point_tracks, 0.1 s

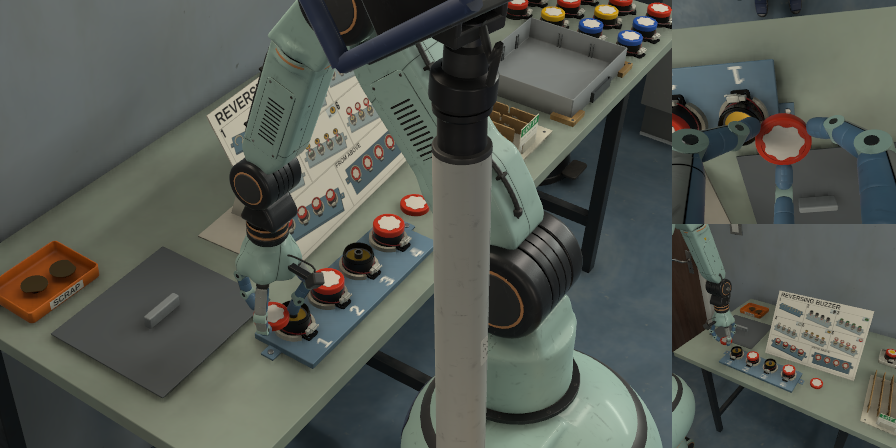R -97 131 1614, -1 78 62, -94 20 -26, 49, tips 0 -33 146, 28 16 146, -28 16 146. Base. Camera 1996, 1 -78 -62
0: (267.4, 249.4, 1.539)
1: (292.0, 305.9, 1.623)
2: (247.4, 316.1, 1.605)
3: (0.000, -0.033, 0.146)
4: (0.028, 0.016, 0.146)
5: (-0.028, 0.016, 0.146)
base: (0.000, 0.000, 0.000)

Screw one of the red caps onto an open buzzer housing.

0: (279.8, 238.9, 1.560)
1: (300.1, 297.5, 1.639)
2: (264.5, 302.2, 1.631)
3: (0.000, -0.029, 0.145)
4: (0.022, 0.012, 0.144)
5: (-0.022, 0.012, 0.144)
